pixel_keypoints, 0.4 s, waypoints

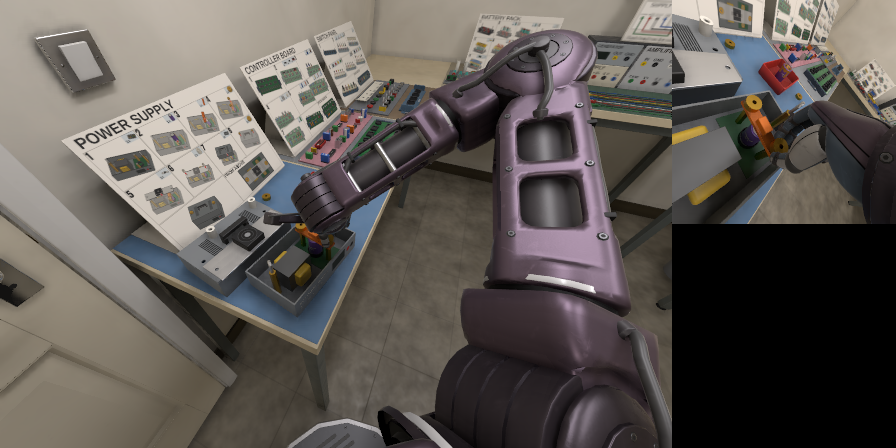R -18 28 529, -1 71 71, 14 -70 70, 17, tips 12 25 104, 20 53 106, 5 55 105, -8 36 48, -18 34 43. Base. Head -31 46. Camera 483, 0 -70 -72

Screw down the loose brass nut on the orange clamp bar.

R490450498487523514495514487t502514496i498491497m500492497r500499501l500500500 B500500500
